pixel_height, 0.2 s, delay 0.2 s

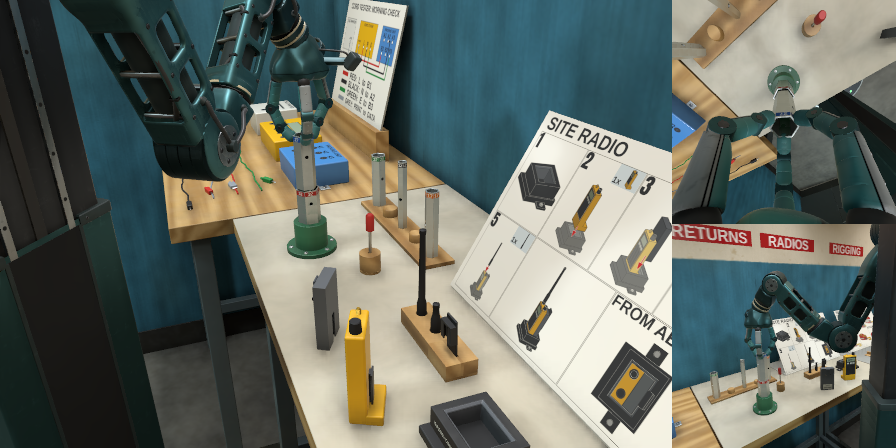R -69 266 951, -1 100 0, -73 -1 -68, 26, tips 0 -21 152, 19 11 152, -18 11 152. Base. Camera 482, -2 42 91, 100 5 0

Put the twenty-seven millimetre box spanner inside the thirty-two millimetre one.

R302136210500500500485t500515494i482490491m518489490 B500500500
